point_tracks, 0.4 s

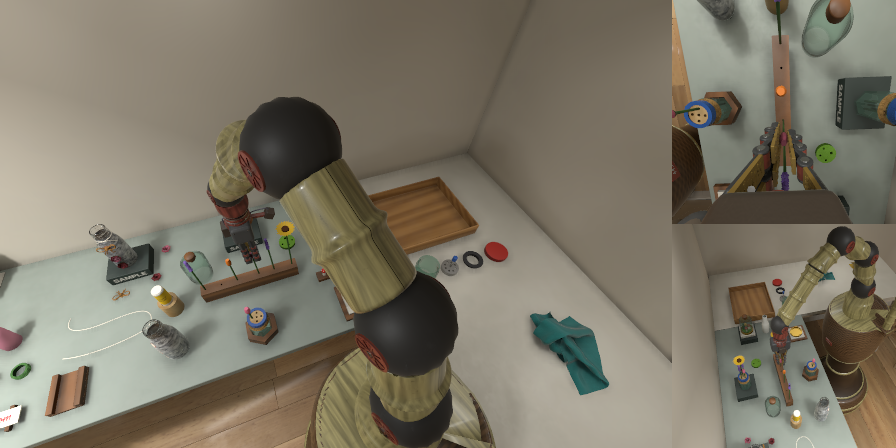R -252 92 916, -1 62 79, -35 -74 58, 11. Camera 938, 0 -62 -79
0: (241.6, 229.6, 0.822)
1: (251.9, 257.9, 0.907)
2: (249.9, 249.8, 0.925)

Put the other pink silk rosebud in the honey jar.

0: (237.9, 219.0, 0.783)
1: (249.0, 249.4, 0.869)
2: (247.1, 241.5, 0.886)
